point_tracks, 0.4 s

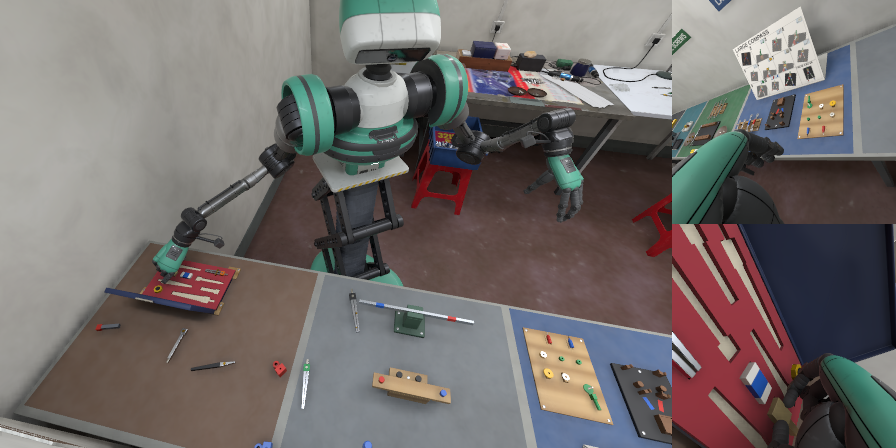R -552 162 998, -53 48 70, -21 73 -65, 7, tips 18 31 106, 18 61 108, 6 45 63, -10 43 56, -22 42 51. L 583 -57 837, -2 67 74, -40 -68 61, 96, tips 15 12 123, 21 -106 124, 4 -106 125, -13 -107 122, -28 -104 102. Base. Camera 1659, 2 -67 -74
0: (175.0, 257.4, 0.914)
1: (171.6, 268.4, 1.007)
2: (167.0, 275.1, 0.989)
3: (0.018, 0.031, 0.106)
4: (0.018, 0.061, 0.108)
5: (0.006, 0.045, 0.063)
6: (-0.010, 0.043, 0.056)
7: (-0.022, 0.042, 0.051)
10: (569.1, 168.0, 0.749)
11: (527.0, 189.9, 0.873)
12: (561.3, 216.6, 0.802)
13: (0.015, 0.012, 0.123)
14: (0.021, -0.106, 0.124)
15: (0.004, -0.106, 0.125)
16: (-0.013, -0.107, 0.122)
17: (-0.028, -0.104, 0.102)
base: (0.000, 0.000, 0.000)

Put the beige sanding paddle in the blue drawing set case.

0: (174.9, 258.9, 0.912)
1: (171.6, 269.8, 1.005)
2: (167.9, 274.7, 0.992)
3: (0.018, 0.040, 0.103)
4: (0.020, 0.051, 0.103)
5: (0.006, 0.044, 0.063)
7: (-0.021, 0.041, 0.051)
10: (569.0, 168.0, 0.748)
11: (526.9, 189.9, 0.872)
12: (561.1, 216.7, 0.802)
